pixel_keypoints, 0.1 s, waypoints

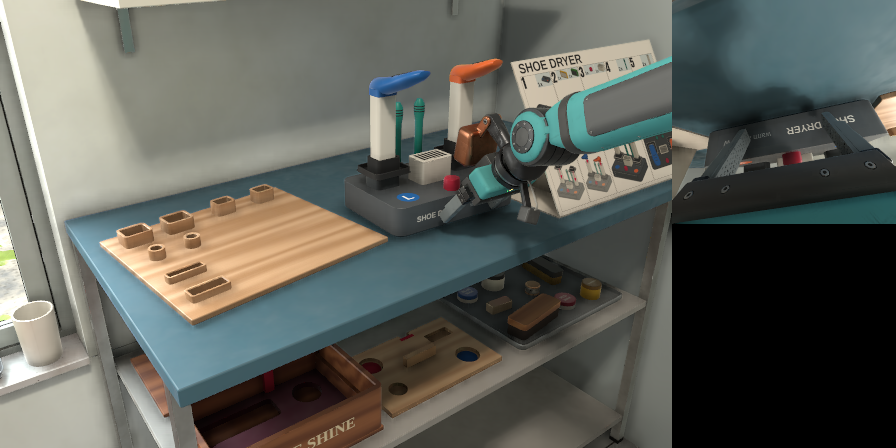R 240 -29 1085, -32 44 84, -86 24 -45, 100. Camera 471, -3 -91 -41

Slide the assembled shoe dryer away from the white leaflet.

R665422511651463508604485510
